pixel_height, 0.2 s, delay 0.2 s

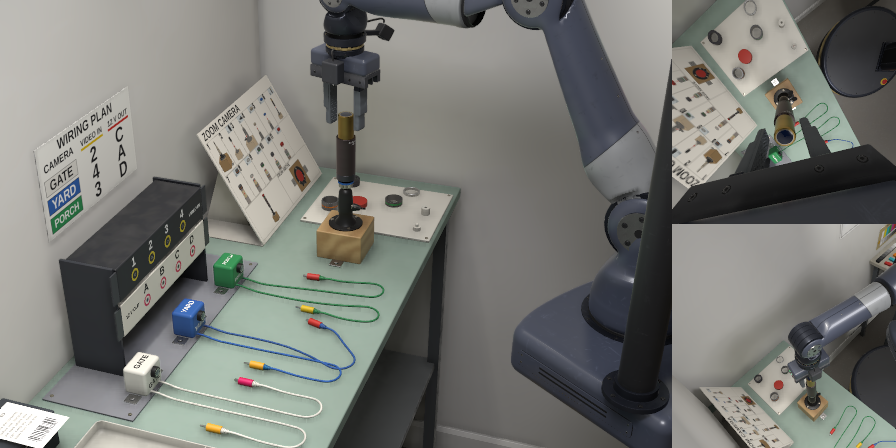R 14 658 1549, 1 100 0, 81 -1 -59, 47. Camera 912, 0 49 87, 100 0 0

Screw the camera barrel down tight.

R344121248499401500500
